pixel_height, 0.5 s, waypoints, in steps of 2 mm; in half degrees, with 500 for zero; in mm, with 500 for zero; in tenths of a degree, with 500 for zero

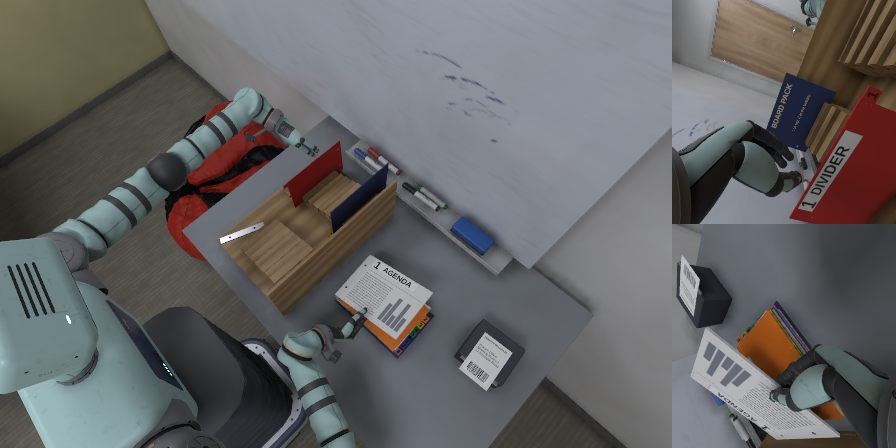R -6 1014 259, 70 -7 71, 21 97 -11, 0, tips 13 34 104, 18 44 106, 4 46 105. L -144 924 702, 52 86 3, -64 36 69, 15, tips 13 -26 104, 17 -53 105, 3 -53 105. Base. Camera 1872, -7 89 45, 100 8 0

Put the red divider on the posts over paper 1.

R363312430500500500500t505530483i497477487m500491496 L309150473501500501501t500500500i500501500m500500500 B500500500
